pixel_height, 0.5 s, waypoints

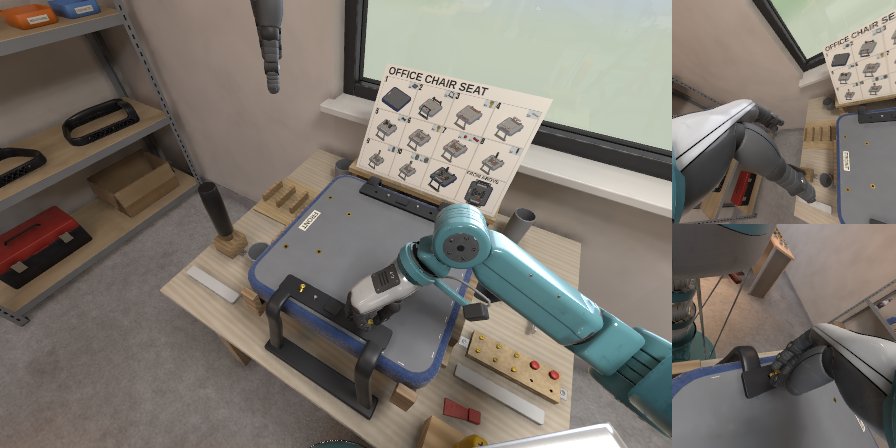R 60 488 213, 0 100 0, -99 0 -15, 4, tips 15 35 124, 24 55 126, 7 54 126. L -87 155 433, 0 100 0, 14 0 -99, 96, tips 15 12 123, 21 -106 124, 4 -106 125. Base. Camera 745, 0 75 67, 100 0 0

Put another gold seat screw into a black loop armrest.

R369320252500500500496t500503499i500499500m500499499 L272065590 B500500500
